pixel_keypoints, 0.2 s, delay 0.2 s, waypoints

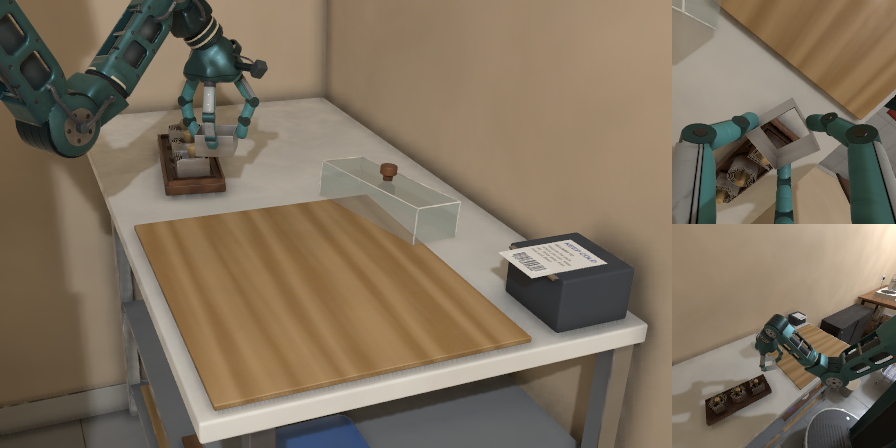R -198 -150 1370, -2 92 40, -88 17 -44, 65, tips 0 -43 153, 33 19 152, -37 21 152. Camera 541, 2 -91 -40

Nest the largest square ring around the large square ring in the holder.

R354246545375343545341354542t500508499i497496499m507492498
